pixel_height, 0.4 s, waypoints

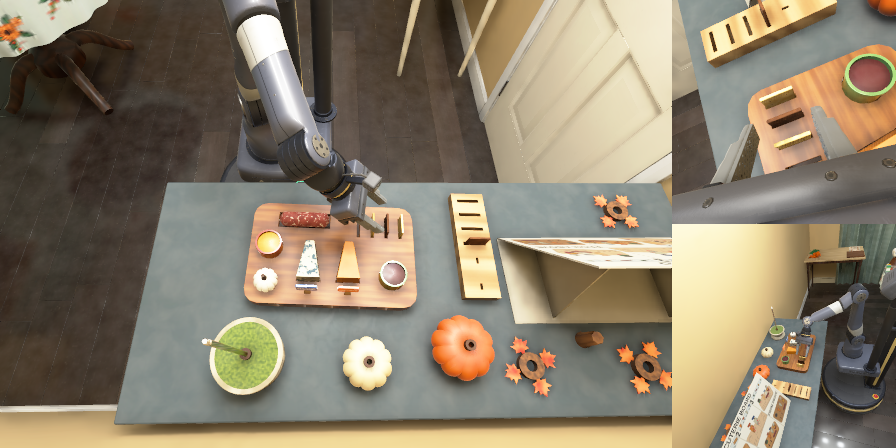R 103 635 312, 65 75 -10, -14 -1 -99, 57. Base. Camera 734, 2 91 41, 100 -2 0

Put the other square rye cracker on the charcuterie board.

R408196160503545508505 B500500500
